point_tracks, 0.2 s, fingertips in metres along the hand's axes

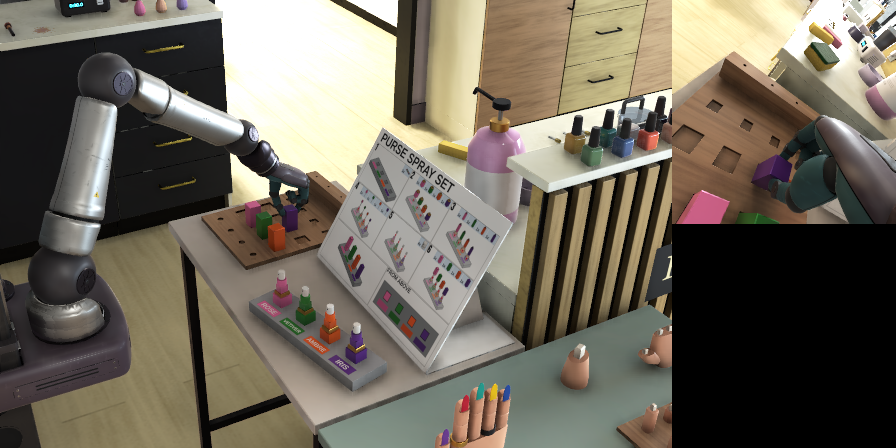R -105 -34 1950, -1 86 51, 90 -22 38, 10, tips 15 29 124, 16 65 125, 7 43 73, -10 40 65, -21 39 58. Base. Camera 1033, 1 -86 -51
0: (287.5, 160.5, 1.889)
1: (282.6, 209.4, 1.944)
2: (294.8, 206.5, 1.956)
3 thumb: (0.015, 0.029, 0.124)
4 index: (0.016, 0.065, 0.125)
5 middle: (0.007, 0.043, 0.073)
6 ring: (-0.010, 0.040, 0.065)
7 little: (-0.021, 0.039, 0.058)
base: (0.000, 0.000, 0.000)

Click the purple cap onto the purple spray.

0: (287.5, 159.5, 1.888)
1: (284.7, 207.9, 1.945)
2: (292.8, 206.0, 1.953)
3 thumb: (0.020, 0.068, 0.105)
4 index: (0.023, 0.027, 0.105)
5 middle: (0.007, 0.043, 0.070)
6 ring: (-0.010, 0.040, 0.062)
7 little: (-0.020, 0.039, 0.056)
